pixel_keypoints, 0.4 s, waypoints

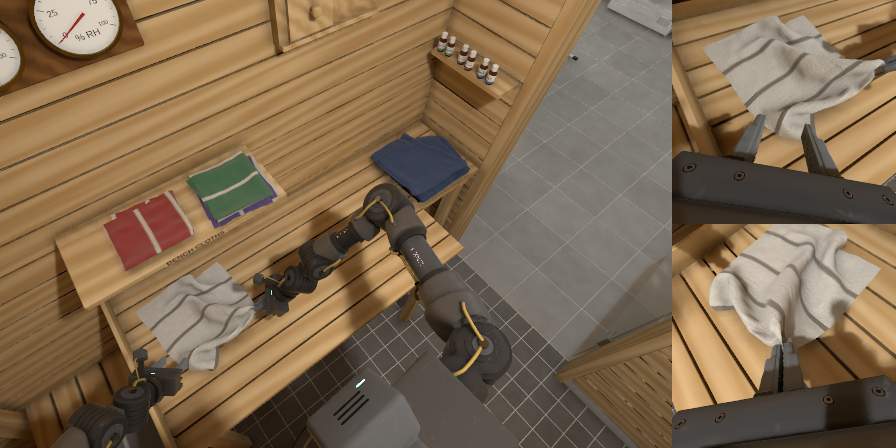R -233 248 1144, -66 48 59, -14 -84 52, 2. L -432 368 1011, 1 -10 99, 100 4 0, 46. Base. Camera 1189, 2 -53 -85

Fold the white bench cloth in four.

R468598505443623506443617502 L316740500 B500500500
